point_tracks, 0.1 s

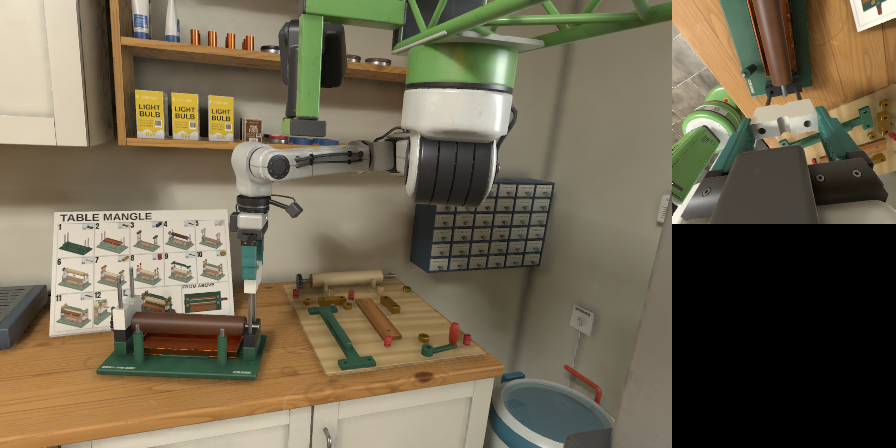R -177 91 898, -6 97 23, -2 -23 97, 79. Base. Camera 1423, 6 -97 -23
0: (252.8, 210.4, 0.871)
1: (247.8, 273.6, 0.850)
2: (255.7, 258.1, 0.947)
base: (0.000, 0.000, 0.000)

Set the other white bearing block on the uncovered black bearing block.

0: (252.7, 215.1, 0.873)
1: (248.2, 277.2, 0.858)
2: (255.3, 263.0, 0.944)
